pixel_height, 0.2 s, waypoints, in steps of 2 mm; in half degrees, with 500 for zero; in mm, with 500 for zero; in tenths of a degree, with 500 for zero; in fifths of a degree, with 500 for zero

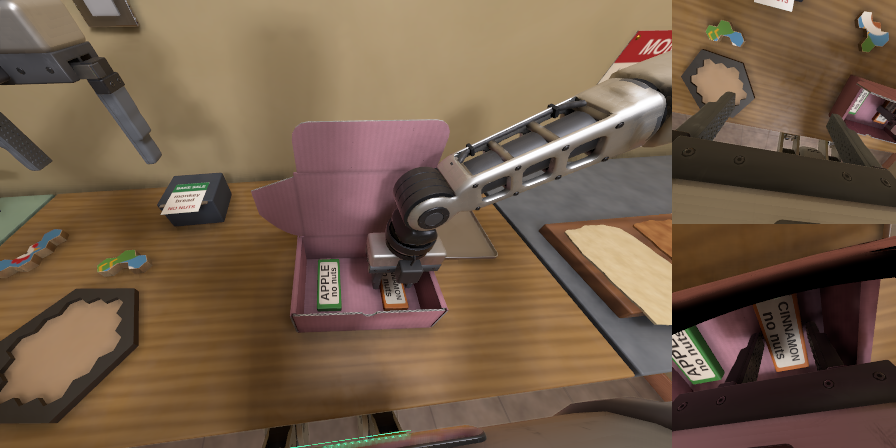R 107 391 204, 0 100 0, 100 0 4, 51. L -271 132 224, 0 100 0, 99 0 11, 110. Base. Head -6 48. Camera 1213, 0 74 67, 100 0 0

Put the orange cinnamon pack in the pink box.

R391280411500500500507 L090152541 B500500500
